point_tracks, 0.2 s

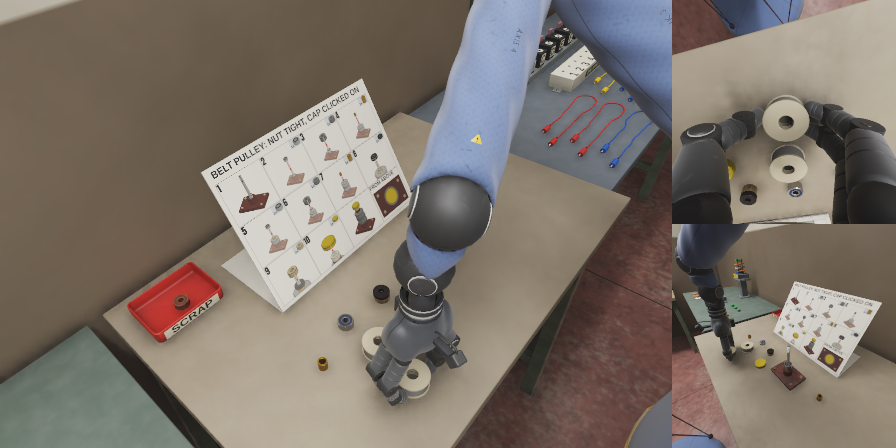R 126 244 789, 6 73 68, -86 39 -34, 49, tips 0 -35 176, 15 36 178, -15 36 178. Base. Camera 743, -7 -74 -67
0: (417.0, 330.5, 0.708)
1: (429.7, 363.6, 0.801)
2: (395.6, 384.5, 0.777)
3: (0.000, -0.035, 0.176)
4: (0.015, 0.036, 0.178)
5: (-0.015, 0.036, 0.178)
base: (0.000, 0.000, 0.000)

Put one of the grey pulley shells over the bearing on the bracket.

0: (417.0, 330.5, 0.707)
1: (426.1, 365.7, 0.798)
2: (399.5, 382.1, 0.780)
3: (0.000, -0.023, 0.173)
4: (0.015, 0.026, 0.176)
5: (-0.015, 0.024, 0.176)
